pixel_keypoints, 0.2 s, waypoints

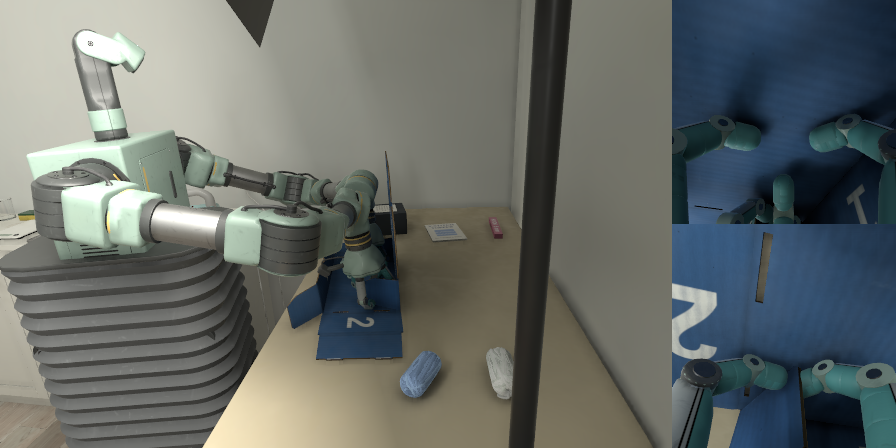R 86 186 962, 23 93 30, 37 -37 85, 4, tips 0 -6 131, 5 10 127, -9 9 127. L 86 145 1070, 10 99 10, 77 -14 62, 45, tips 0 30 132, 26 -13 133, -28 -17 134. Base. Camera 1273, -9 -94 -32

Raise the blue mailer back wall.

R527560504535633507537627501t500513492i495489493m506493495 L527508498545572511512584480t500538514i523480516m490495510
